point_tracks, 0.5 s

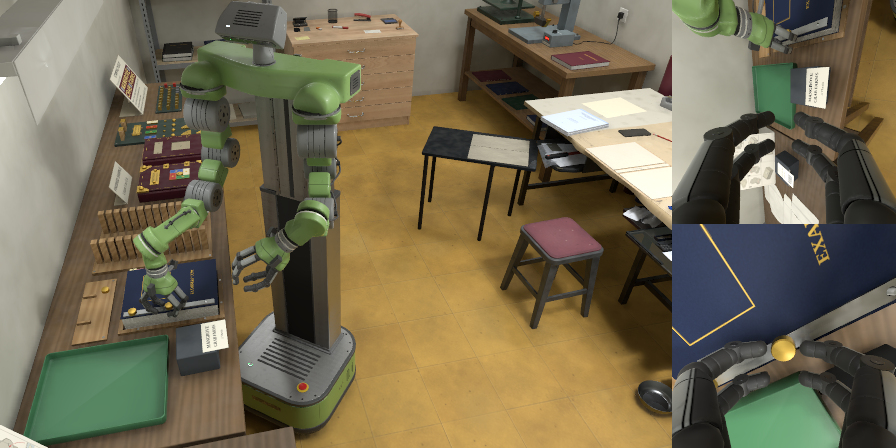R -513 265 1631, 0 84 54, 96 15 -23, 31, tips 19 -24 131, 18 23 130, -18 23 131, -18 -23 131. L -242 144 1397, -73 62 29, 66 53 53, 20, tips 18 18 147, 18 -18 146, -18 -18 146, -18 18 147. Base. Camera 1208, -1 -81 -58
0: (158.6, 279.5, 1.566)
1: (158.1, 309.0, 1.637)
2: (173.2, 312.1, 1.625)
3: (0.019, -0.024, 0.131)
4: (0.018, 0.023, 0.130)
5: (-0.018, 0.023, 0.131)
6: (-0.018, -0.023, 0.131)
10: (273.7, 250.2, 1.362)
11: (247.4, 282.0, 1.407)
12: (235.7, 274.7, 1.386)
13: (0.018, 0.018, 0.147)
14: (0.018, -0.018, 0.146)
15: (-0.018, -0.018, 0.146)
16: (-0.018, 0.018, 0.147)
base: (0.000, 0.000, 0.000)

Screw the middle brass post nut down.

0: (163.0, 278.5, 1.569)
1: (165.0, 313.8, 1.620)
2: (179.1, 304.4, 1.652)
3: (0.019, -0.025, 0.131)
4: (0.018, 0.023, 0.131)
6: (-0.018, -0.024, 0.131)
10: (273.7, 250.0, 1.363)
11: (247.4, 281.9, 1.407)
12: (235.8, 274.7, 1.386)
14: (0.018, -0.018, 0.147)
15: (-0.018, -0.018, 0.147)
